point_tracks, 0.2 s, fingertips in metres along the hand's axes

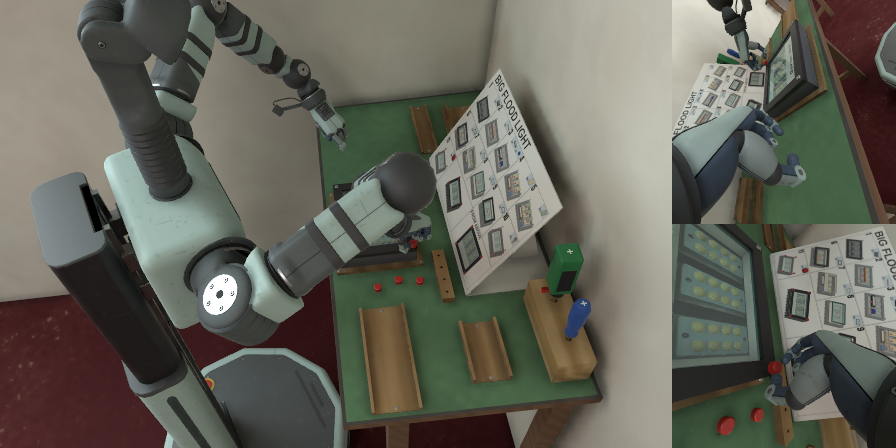R 173 44 1283, 19 71 68, 71 -58 41, 10, tips 14 22 91, 15 53 92, 5 37 56, -8 35 50. L 0 -200 1483, 27 56 79, -59 -55 59, 20, tips 14 -17 90, 14 -62 91, 5 -37 62, -8 -34 56. Base. Camera 1869, -8 -63 -77
0: (407.9, 203.0, 1.202)
1: (409.4, 247.3, 1.277)
2: (418.3, 239.3, 1.289)
3 thumb: (0.014, 0.022, 0.091)
4 index: (0.015, 0.053, 0.092)
5 middle: (0.005, 0.037, 0.056)
6 ring: (-0.008, 0.035, 0.050)
10: (321.3, 110.4, 1.389)
11: (330.4, 140.2, 1.495)
12: (339.7, 147.6, 1.472)
13 thumb: (0.014, -0.017, 0.090)
14 index: (0.014, -0.062, 0.091)
15 middle: (0.005, -0.037, 0.062)
16 ring: (-0.008, -0.034, 0.056)
base: (0.000, 0.000, 0.000)

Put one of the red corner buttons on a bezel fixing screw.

0: (411.2, 200.9, 1.197)
1: (409.7, 245.3, 1.274)
2: (420.8, 235.2, 1.289)
3 thumb: (0.014, 0.018, 0.091)
4 index: (0.014, 0.060, 0.092)
5 middle: (0.005, 0.037, 0.060)
6 ring: (-0.008, 0.034, 0.053)
13 thumb: (0.014, -0.018, 0.090)
16 ring: (-0.008, -0.034, 0.055)
